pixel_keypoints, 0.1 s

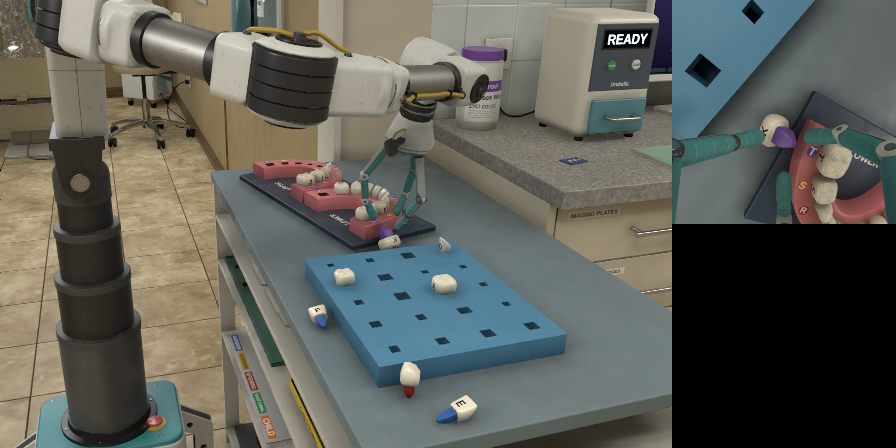R 100 -14 1286, -17 83 53, -49 -54 69, 44, tips 0 -28 199, 25 14 200, -25 14 200. Base. Camera 527, 2 -93 -37

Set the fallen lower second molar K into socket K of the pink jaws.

R567406503564506500543478503t500499501i500500500m500500500 B500500500
